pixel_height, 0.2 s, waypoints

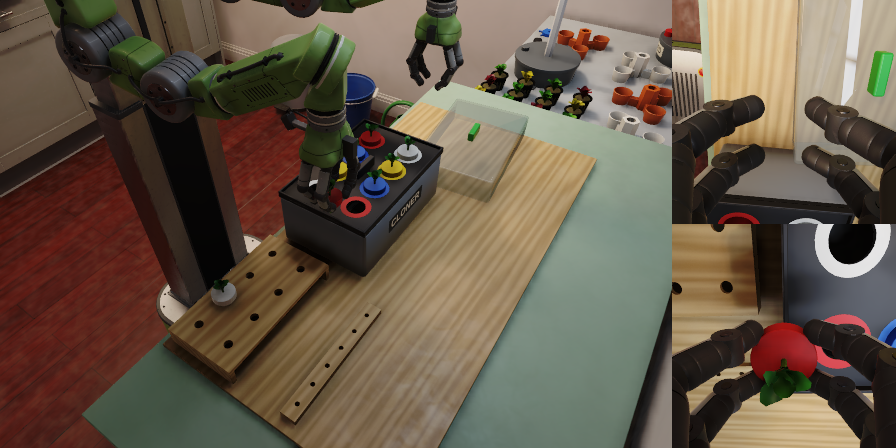R -30 583 654, -1 100 0, 58 1 82, 24, tips 19 -20 146, 18 20 146, -18 20 146, -18 -20 146. L 198 575 1028, 0 100 0, 86 0 -51, 25, tips 19 20 146, 18 -20 146, -18 -21 146, -18 21 146. Base. Camera 774, -2 71 71, 100 3 0

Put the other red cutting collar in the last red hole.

R350186184500500499485t500508497i500489496m500487496r500511496 L432077199500500500500t500500500i500500500m500500500r500500500 B500500500
